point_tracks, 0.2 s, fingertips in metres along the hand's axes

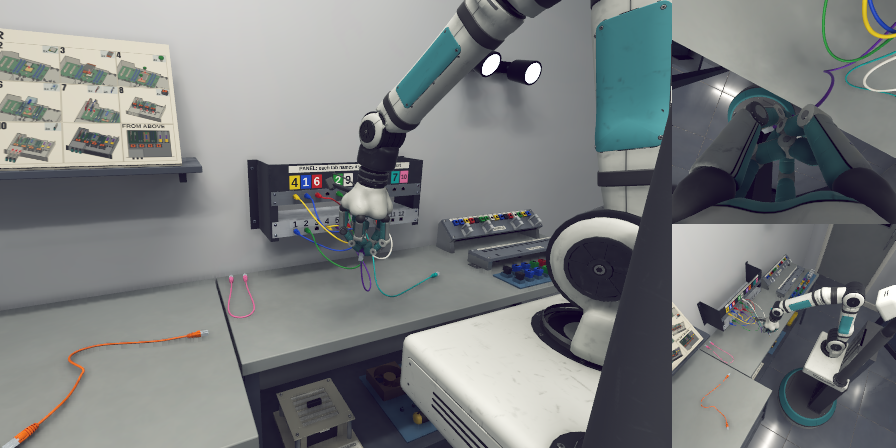R 48 53 762, -15 90 42, 99 14 6, 10, tips 0 2 139, -14 4 115, 5 16 141, -7 19 142, 21 7 90. Base. Camera 1308, 2 -96 -27
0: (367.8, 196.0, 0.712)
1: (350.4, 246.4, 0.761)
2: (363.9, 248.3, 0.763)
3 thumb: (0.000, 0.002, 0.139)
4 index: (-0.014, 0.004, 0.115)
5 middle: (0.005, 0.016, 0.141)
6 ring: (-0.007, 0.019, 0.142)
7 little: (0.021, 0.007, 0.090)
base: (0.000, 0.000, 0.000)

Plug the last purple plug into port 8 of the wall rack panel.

0: (376.7, 188.1, 0.711)
1: (361.1, 239.3, 0.761)
2: (369.6, 239.3, 0.767)
3 thumb: (0.000, 0.018, 0.123)
4 index: (-0.019, 0.006, 0.107)
5 middle: (0.002, 0.003, 0.134)
6 ring: (-0.007, 0.009, 0.138)
7 little: (0.020, 0.007, 0.094)
